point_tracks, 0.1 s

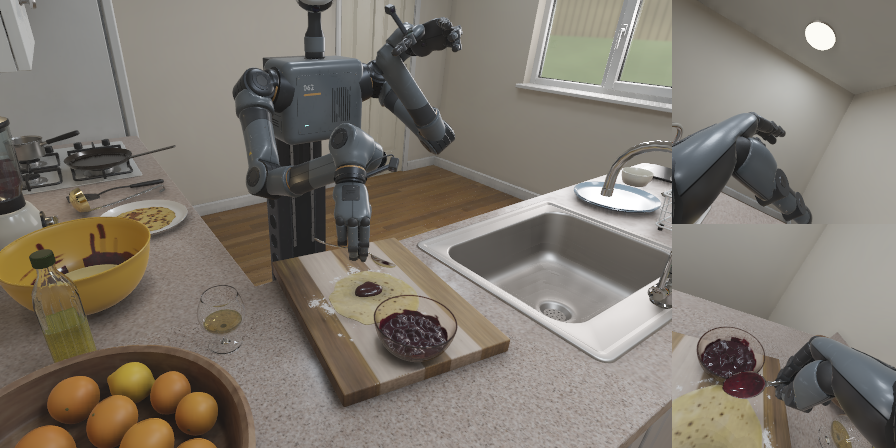R 46 57 831, 4 94 35, -7 35 -93, 0, tips 16 43 122, 24 52 124, 6 51 123, -14 43 56. L 181 -381 890, -39 58 -71, -83 12 55, 96, tips 17 13 122, 29 -106 124, 6 -107 125, -18 -107 121. Camera 602, 1 -90 -45
0: (357.5, 193.1, 0.789)
1: (358.7, 250.1, 0.840)
2: (358.6, 254.4, 0.822)
3: (0.016, 0.043, 0.122)
4: (0.024, 0.052, 0.124)
5: (0.006, 0.051, 0.123)
6: (-0.014, 0.043, 0.056)
10: (434.8, 25.9, 0.975)
11: (396.7, 50.0, 0.922)
12: (448.9, 30.4, 0.858)
13: (0.017, 0.013, 0.122)
14: (0.029, -0.106, 0.124)
15: (0.006, -0.107, 0.125)
16: (-0.018, -0.107, 0.121)

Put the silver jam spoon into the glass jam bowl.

0: (365.9, 197.7, 0.768)
1: (368.2, 256.9, 0.815)
2: (369.7, 261.0, 0.796)
3: (0.018, 0.052, 0.119)
4: (0.023, 0.046, 0.122)
5: (0.006, 0.047, 0.122)
6: (-0.013, 0.042, 0.056)
10: (434.6, 25.8, 0.975)
11: (396.5, 49.9, 0.922)
12: (448.7, 30.3, 0.858)
